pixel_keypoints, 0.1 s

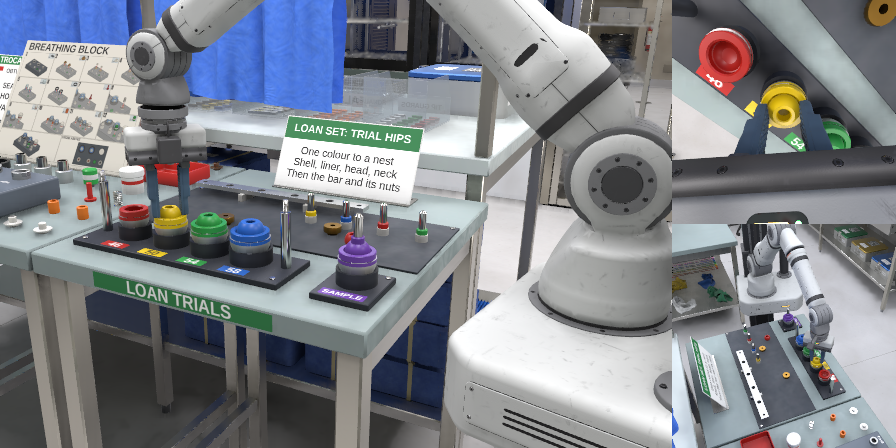R -250 -25 977, -2 95 33, 92 -11 37, 31. Camera 359, 2 -95 -32

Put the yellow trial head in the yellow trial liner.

R329356500312477497356471503
